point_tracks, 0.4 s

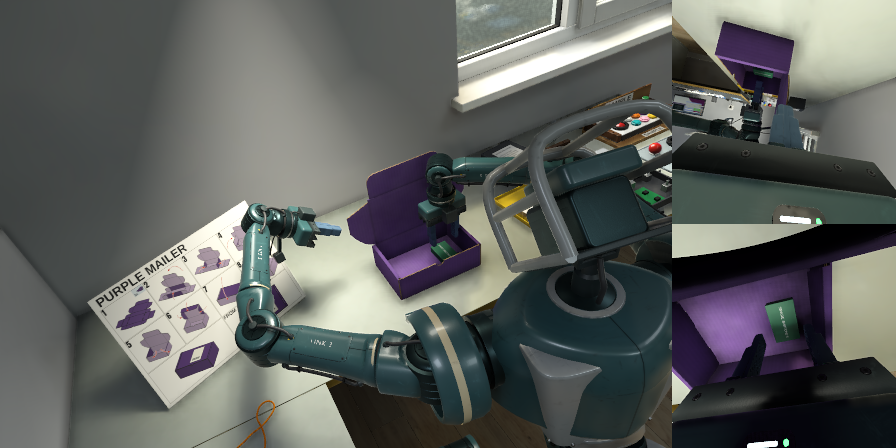R 282 33 1219, 19 77 61, 91 -38 19, 54. L -1 17 1161, 85 12 51, -38 -53 76, 0. Base. Camera 1698, -19 -77 -61
0: (440.5, 198.9, 1.145)
1: (430.5, 241.0, 1.212)
2: (455.0, 230.2, 1.226)
10: (291.2, 224.0, 1.100)
11: (332.9, 227.6, 1.169)
12: (336.0, 231.9, 1.154)
base: (0.000, 0.000, 0.000)

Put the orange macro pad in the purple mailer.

0: (454.2, 180.4, 1.124)
1: (443.4, 222.8, 1.195)
2: (468.0, 214.9, 1.200)
